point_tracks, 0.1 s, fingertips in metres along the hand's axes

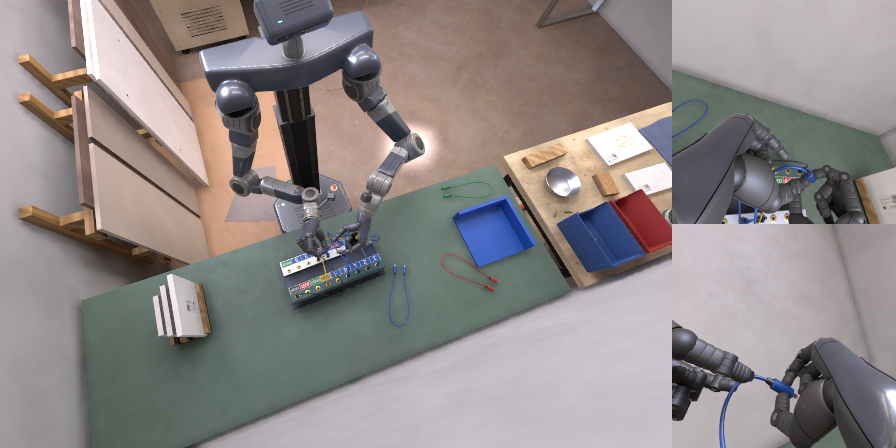R -44 108 1016, 46 89 -7, -51 20 -84, 1, tips 18 35 106, 19 56 107, 7 45 62, -10 43 56, -22 42 51. L 9 69 1000, -84 45 30, -45 -89 7, 15, tips 15 -26 124, 15 -68 125, 6 -44 74, -10 -40 66, -21 -39 59. Base. Camera 2131, 1 -35 -94
0: (305.4, 223.4, 1.024)
1: (323.4, 254.6, 1.024)
2: (320.0, 256.4, 1.007)
3 thumb: (0.018, 0.035, 0.106)
4 index: (0.019, 0.056, 0.107)
5 middle: (0.007, 0.045, 0.062)
6 ring: (-0.010, 0.043, 0.056)
7 little: (-0.022, 0.042, 0.051)
10: (370.0, 227.8, 0.964)
11: (335.5, 239.5, 1.001)
12: (340.3, 249.0, 0.999)
13 thumb: (0.015, -0.026, 0.124)
14 index: (0.015, -0.068, 0.125)
15 middle: (0.006, -0.044, 0.074)
16 ring: (-0.010, -0.040, 0.066)
17 little: (-0.021, -0.039, 0.059)
base: (0.000, 0.000, 0.000)

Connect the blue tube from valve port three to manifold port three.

0: (305.5, 224.3, 1.032)
1: (323.2, 255.3, 1.031)
2: (319.8, 257.0, 1.015)
3 thumb: (0.020, 0.050, 0.098)
4 index: (0.022, 0.041, 0.096)
6 ring: (-0.010, 0.042, 0.056)
7 little: (-0.022, 0.042, 0.050)
10: (367.9, 228.4, 0.967)
11: (333.2, 239.9, 1.002)
12: (338.0, 249.5, 0.999)
16 ring: (-0.010, -0.041, 0.065)
